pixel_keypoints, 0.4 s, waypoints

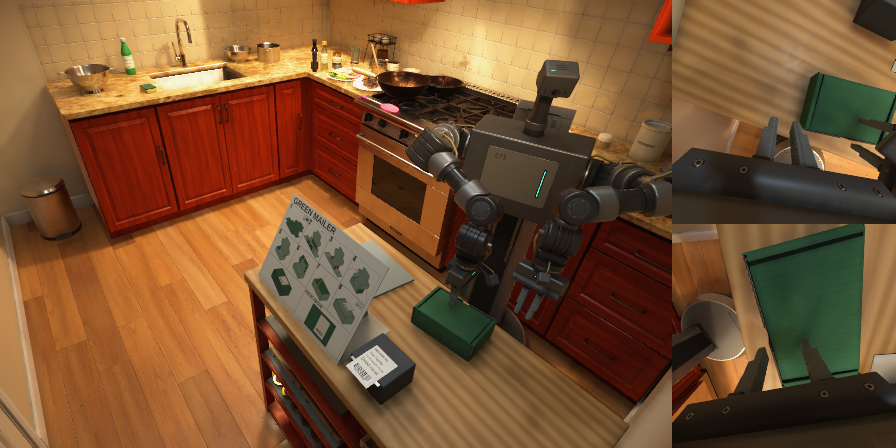R 346 208 1167, -2 81 58, -70 40 -59, 46. L 470 218 1026, -21 89 41, -71 -42 56, 18. Base. Camera 924, 3 -81 -58

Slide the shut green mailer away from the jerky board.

R611536502609582495596596491 L705568500678622500693634500 B500500500
